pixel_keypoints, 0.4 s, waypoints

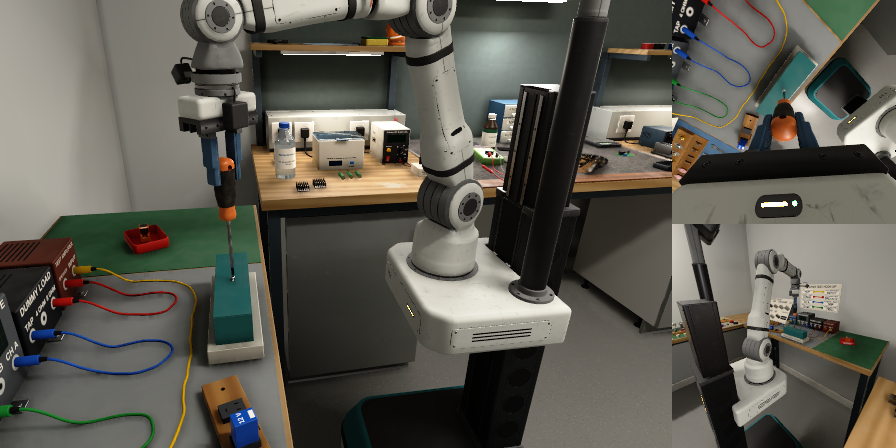R -174 -77 705, -2 92 39, 57 -31 76, 31. Base. Camera 481, 2 -92 -39

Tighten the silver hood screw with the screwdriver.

R382307498390431501386420496
